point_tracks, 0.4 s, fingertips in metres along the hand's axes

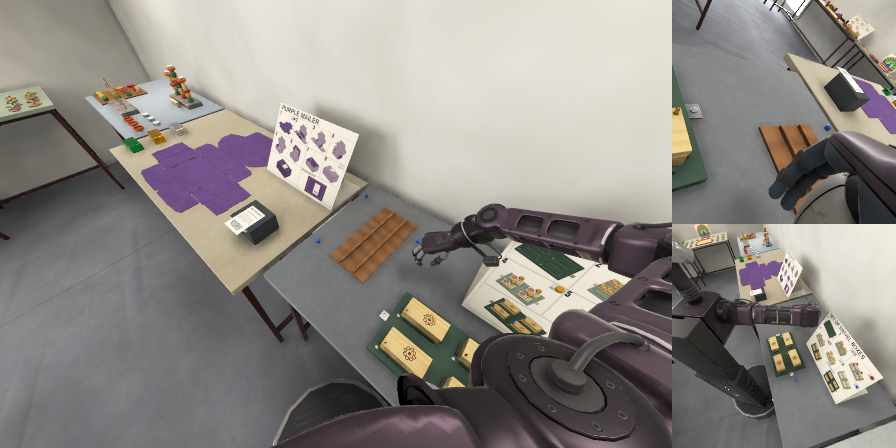R 255 107 628, 0 66 75, -99 -13 11, 19, tips 13 24 104, 19 56 105, 5 56 105, -8 33 55, -18 33 50. Base. Camera 646, 0 -66 -75
0: (441.3, 234.6, 0.538)
1: (433.1, 262.2, 0.626)
2: (418.6, 260.1, 0.630)
3 thumb: (0.013, 0.024, 0.104)
4 index: (0.019, 0.056, 0.105)
5 middle: (0.005, 0.056, 0.105)
6 ring: (-0.008, 0.033, 0.055)
7 little: (-0.018, 0.033, 0.050)
base: (0.000, 0.000, 0.000)

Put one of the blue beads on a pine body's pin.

0: (442.3, 215.8, 0.579)
1: (434.9, 246.9, 0.661)
2: (420.8, 239.3, 0.679)
3 thumb: (0.013, 0.021, 0.105)
4 index: (0.019, 0.058, 0.105)
5 middle: (0.005, 0.057, 0.105)
6 ring: (-0.008, 0.033, 0.056)
7 little: (-0.018, 0.033, 0.051)
